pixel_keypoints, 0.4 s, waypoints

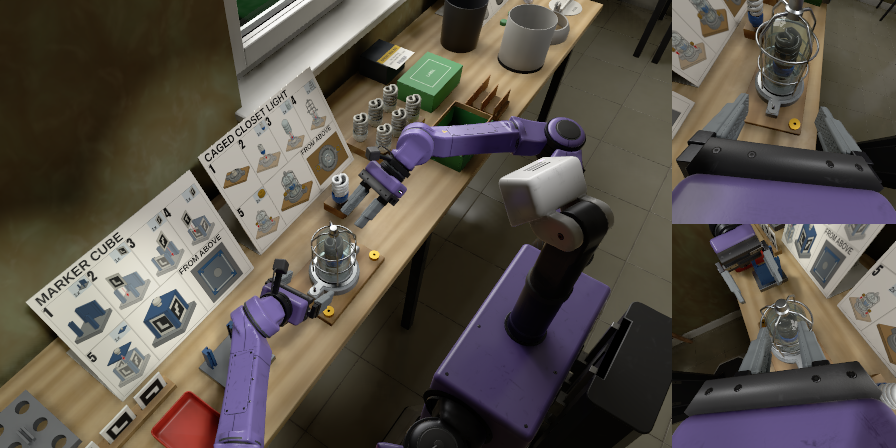R 41 -18 1239, -65 75 14, -61 -62 50, 38. L -61 138 1201, 42 -19 89, 86 39 -32, 94. Base. Camera 1153, -1 -63 -78

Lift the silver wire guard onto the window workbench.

R534438478505511480491488478 L441614495492605495445571496 B500500500
